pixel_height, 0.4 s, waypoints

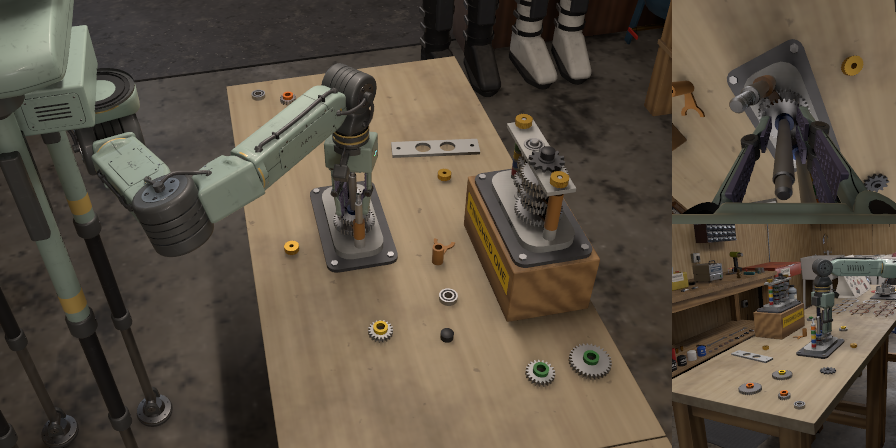R -9 973 1118, 0 100 0, -97 0 26, 31. Base. Camera 1054, -3 68 74, 100 4 0

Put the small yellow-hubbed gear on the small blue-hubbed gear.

R350161179 B500500500
